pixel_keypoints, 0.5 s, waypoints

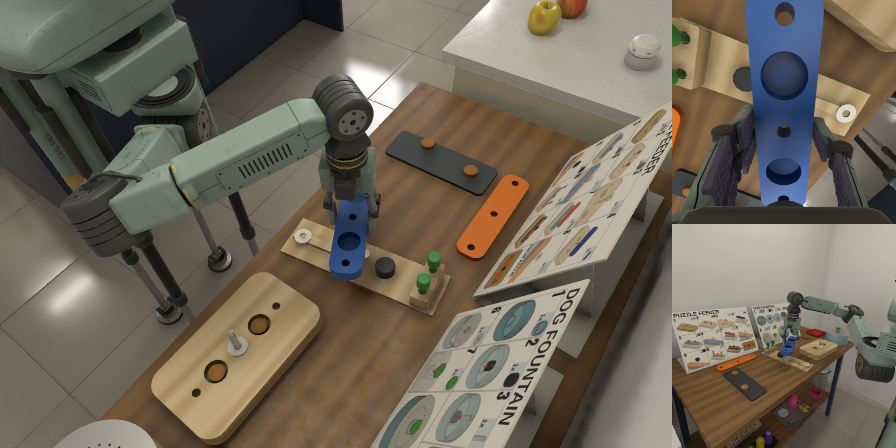R 29 -13 907, 8 60 79, -99 -6 15, 56. Base. Camera 1689, -8 -60 -80

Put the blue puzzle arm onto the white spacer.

R408529384440608387410577407
